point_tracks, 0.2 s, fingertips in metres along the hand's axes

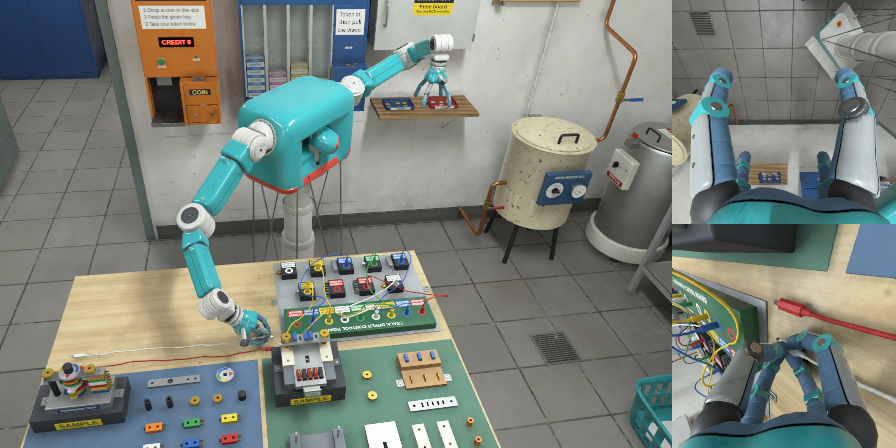R -210 336 1613, 61 52 59, -70 1 71, 2, tips 0 -3 120, 13 0 121, 0 12 121, -5 0 123. L 376 -487 2071, -4 80 60, -59 47 -66, 126, tips 0 73 123, 73 0 123, 0 -73 123, -73 0 123. Base. Camera 1267, 4 -80 -60
0: (237.2, 317.2, 1.542)
1: (267.9, 334.2, 1.605)
2: (263.5, 333.3, 1.621)
3 thumb: (0.000, -0.003, 0.120)
4 index: (0.013, 0.000, 0.121)
5 middle: (0.000, 0.012, 0.121)
6 ring: (-0.005, 0.000, 0.123)
10: (436.3, 68.1, 1.999)
11: (422.5, 104.0, 2.023)
12: (439.9, 92.3, 2.119)
13 thumb: (0.000, 0.073, 0.123)
14 index: (0.073, 0.000, 0.123)
15 middle: (0.000, -0.073, 0.123)
16 ring: (-0.073, 0.000, 0.123)
base: (0.000, 0.000, 0.000)

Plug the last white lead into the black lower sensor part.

0: (237.1, 317.6, 1.543)
1: (267.5, 334.5, 1.607)
2: (263.5, 333.6, 1.622)
3 thumb: (0.000, 0.024, 0.095)
4 index: (-0.024, 0.000, 0.083)
5 middle: (0.000, -0.026, 0.083)
6 ring: (0.036, 0.000, 0.073)
10: (436.3, 68.1, 1.998)
11: (422.5, 104.1, 2.022)
12: (439.9, 92.3, 2.119)
